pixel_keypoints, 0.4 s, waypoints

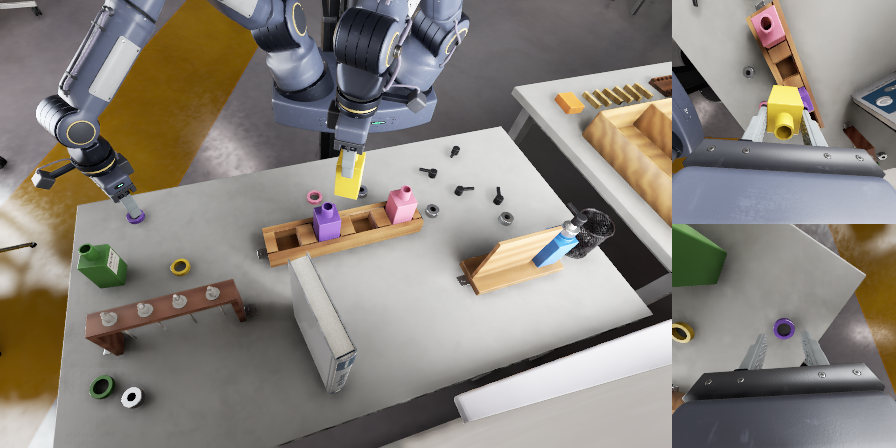R -451 -43 775, -6 56 83, -75 -57 33, 50. L 27 -117 659, -6 56 83, -22 80 -55, 46. Base. Camera 693, 5 -56 -83

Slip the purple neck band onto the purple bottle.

R265411500301482500283456500 L541380584536465577527431567
